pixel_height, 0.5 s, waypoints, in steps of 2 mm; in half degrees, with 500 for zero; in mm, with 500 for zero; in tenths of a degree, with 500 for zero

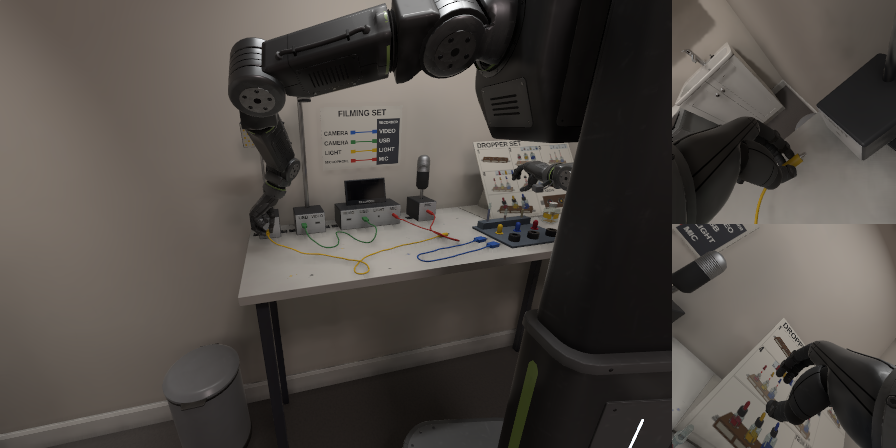R 586 198 894, 3 69 72, -13 -71 69, 30, tips 12 18 104, 20 61 105, 5 61 105, -8 33 56, -18 33 50. L -213 288 776, 16 98 10, 96 -18 21, 6, tips 12 -32 104, 20 -50 105, 4 -50 105, -9 -36 47, -18 -35 43. Base. Camera 1164, -1 33 94, 100 4 0

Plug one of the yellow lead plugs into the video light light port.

R519182483500499500500t500500500i500500500m500500500r500500499l500500500 L268228432502499501494t502480491i498510496m500510495r501501501l501501501 B500501500
